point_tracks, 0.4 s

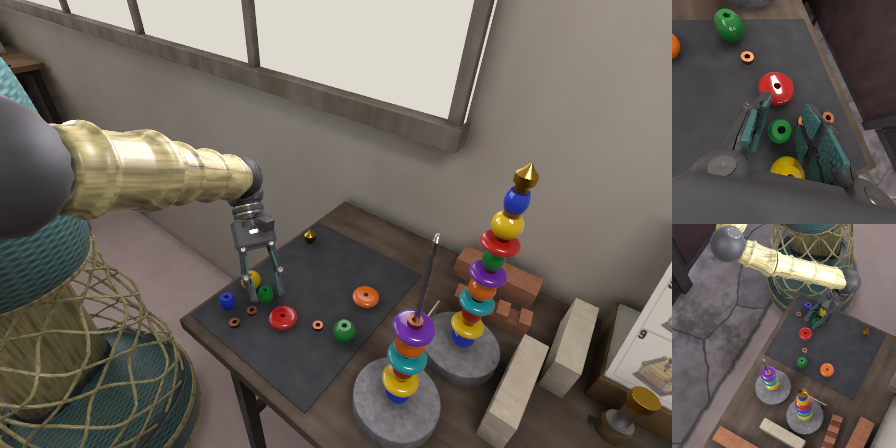R -143 131 745, 22 98 -2, -93 20 -31, 42. Camera 605, 3 -79 -61
0: (251.7, 230.0, 0.747)
1: (279.4, 283.8, 0.754)
2: (249.3, 291.7, 0.735)

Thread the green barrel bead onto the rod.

0: (252.3, 232.8, 0.750)
1: (279.9, 286.4, 0.757)
2: (250.0, 294.3, 0.738)
